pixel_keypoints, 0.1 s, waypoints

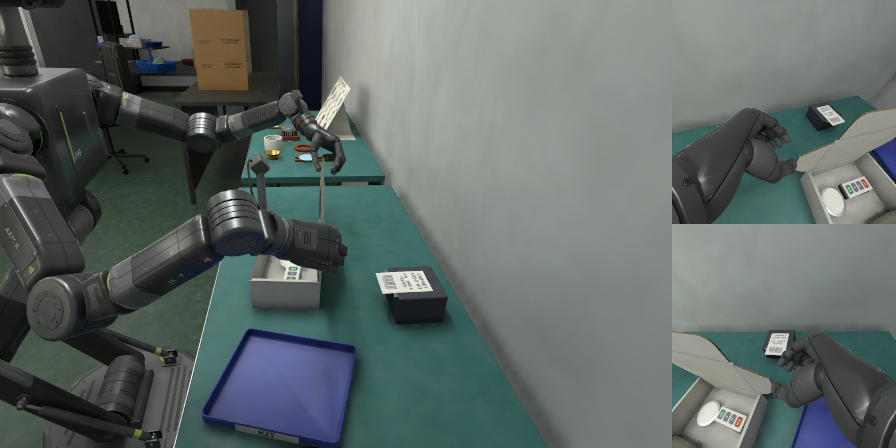R -35 44 723, -1 28 96, 100 4 0, 26, tips 15 27 124, 21 67 125, 4 68 125, -13 68 122, -28 70 109. L -27 -157 1086, -3 96 -27, -100 -3 0, 26, tips 15 -26 124, 21 -67 125, 4 -67 125, -12 -68 122, -27 -70 109. Base. Camera 616, 3 -88 -48

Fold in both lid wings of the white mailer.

R478508500468533500493534500t500500500i500500500m500500500r500500500l500500500 L490356499479414500498415500i500500499m500500500r500500500l500500500 B500500500
